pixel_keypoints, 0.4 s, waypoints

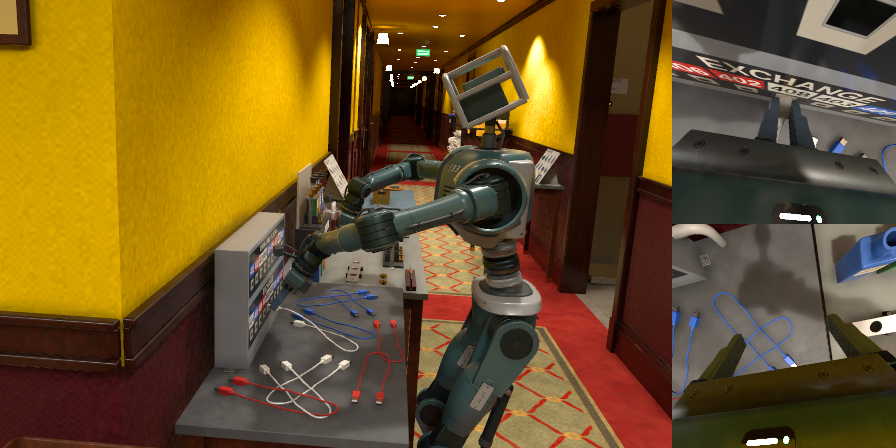R -1 71 2070, -37 90 22, 9 -20 98, 110. L -164 217 1694, -59 78 21, 9 -20 98, 15. Base. Camera 645, 4 -98 -20

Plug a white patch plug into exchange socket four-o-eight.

R512482500 L465568500440616496439619504
